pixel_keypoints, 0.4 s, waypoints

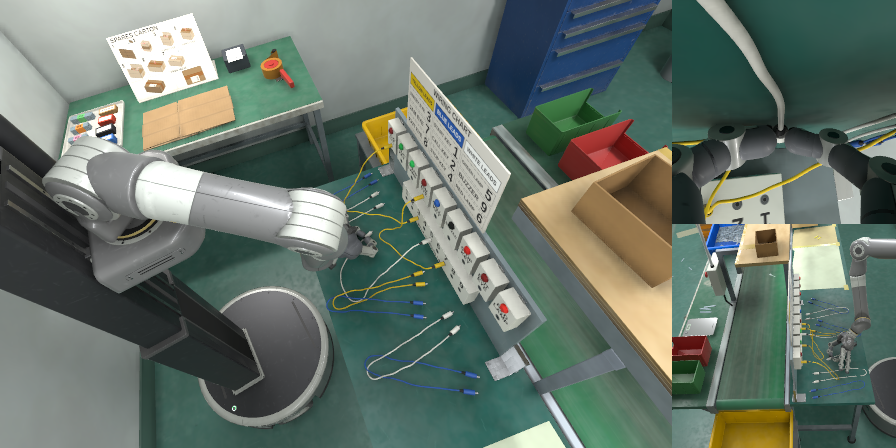R 102 42 1184, 57 -15 81, -69 -62 37, 5, tips 0 -18 158, 30 125 157, 0 11 161, -30 124 157. Base. Camera 1781, -13 -54 -83

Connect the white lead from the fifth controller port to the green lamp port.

R506525474526516477524512474t500506497i500488510m500490495r500490509 B500500500
